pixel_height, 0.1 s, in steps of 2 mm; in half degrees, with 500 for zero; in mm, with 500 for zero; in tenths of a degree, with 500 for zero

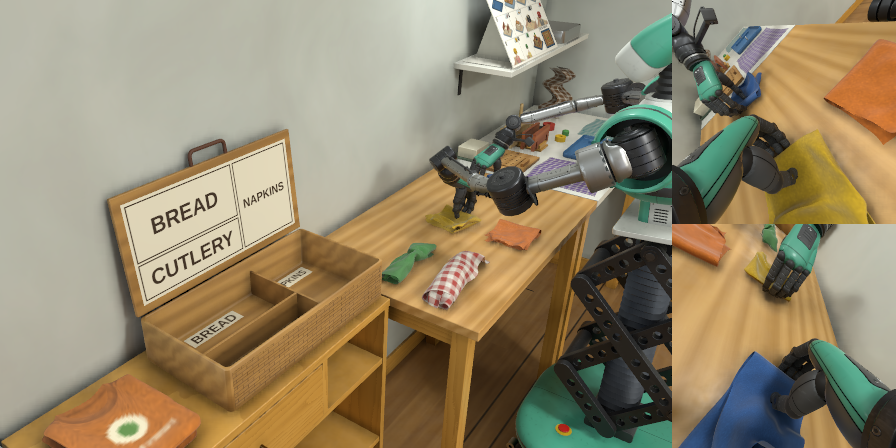R 509 896 1989, 2 100 3, -88 4 -48, 33, tips 15 23 124, 21 72 125, 4 70 125, -12 71 121, -27 72 109. L 390 896 1783, -4 100 -3, -76 -5 -65, 32, tips 15 -24 124, 21 -72 126, 4 -70 125, -13 -70 122, -27 -72 109. Base. Camera 1712, 0 46 89, 100 0 0

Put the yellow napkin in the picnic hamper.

R486184407500500499492t500504500i500495500m500495500r500495500l500495500 L460213406500500500491t500496500i500506500m500505500r500506500l500505500 B500500500
